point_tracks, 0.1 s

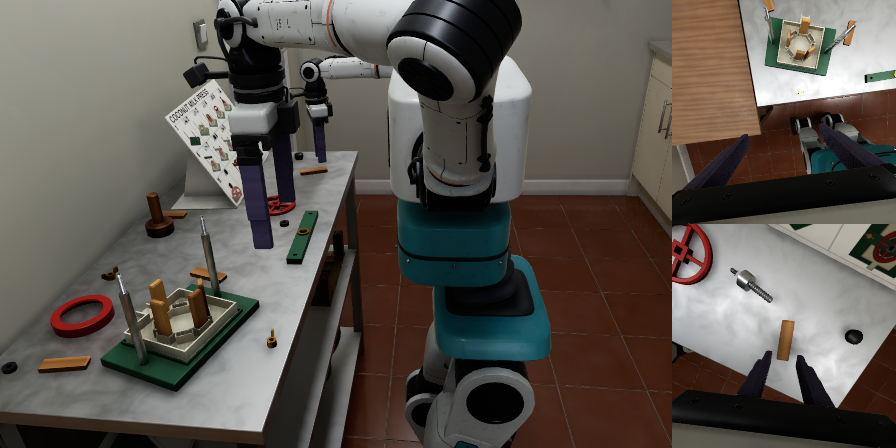R -47 -211 1683, 7 89 46, -18 -44 88, 45. L -84 -13 766, 7 88 46, 14 -47 87, 128. Base. Camera 641, -7 -88 -46
0: (316.5, 116.5, 1.628)
1: (321.4, 158.1, 1.655)
2: (318.2, 151.1, 1.711)
10: (263.9, 131.6, 0.710)
11: (286.4, 191.9, 0.830)
12: (261.3, 240.1, 0.701)
base: (0.000, 0.000, 0.000)

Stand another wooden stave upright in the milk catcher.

0: (316.5, 117.5, 1.629)
1: (321.5, 159.0, 1.656)
2: (318.3, 152.0, 1.713)
